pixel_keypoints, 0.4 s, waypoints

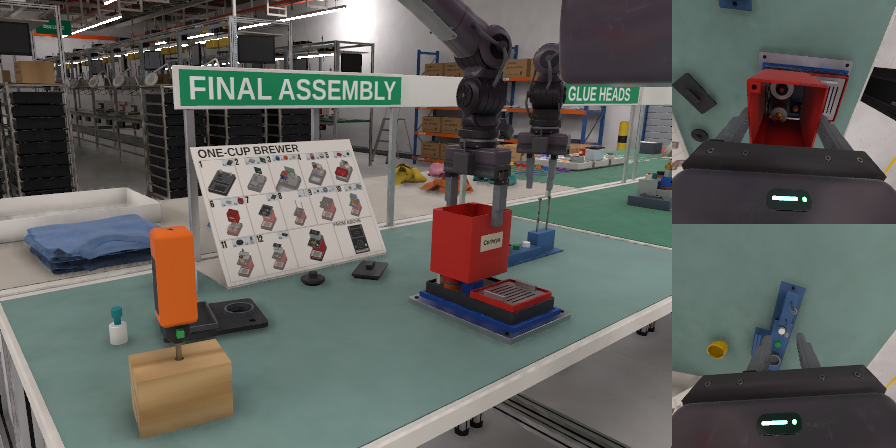R 486 -95 1305, -1 97 23, 85 13 -51, 35. L 246 -17 982, -1 97 23, 61 19 -77, 91. Base. Camera 374, 1 -97 -23

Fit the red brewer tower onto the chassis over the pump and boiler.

R706364500 L640390502659499504613483499 B500500500
